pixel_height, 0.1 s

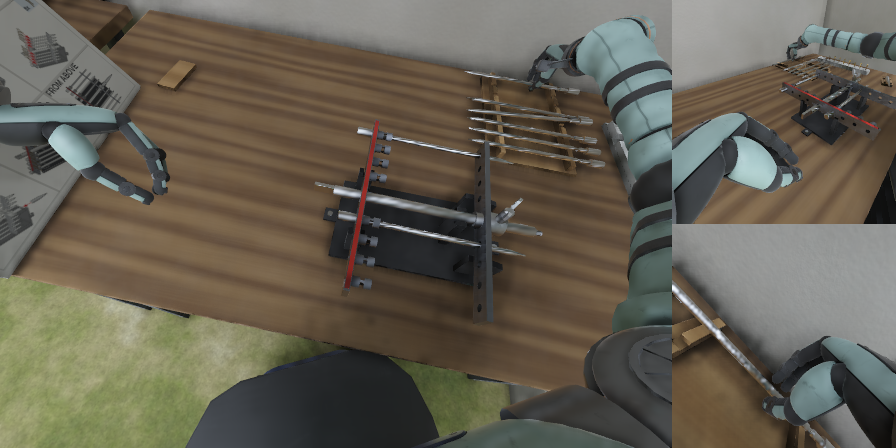R 497 383 591, 9 98 19, 19 -21 96, 17, tips 13 25 104, 18 54 105, 3 54 105. L -180 253 163, 52 72 -46, -56 -12 -82, 3, tips 13 -32 105, 18 -47 105, 3 -47 105. Base. Camera 413, 6 89 45, 100 -7 0

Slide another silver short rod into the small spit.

R532081028500500500500t500500500i500500500m500501500 L149188160500500500501t501500500i500500501m500501500 B500500500
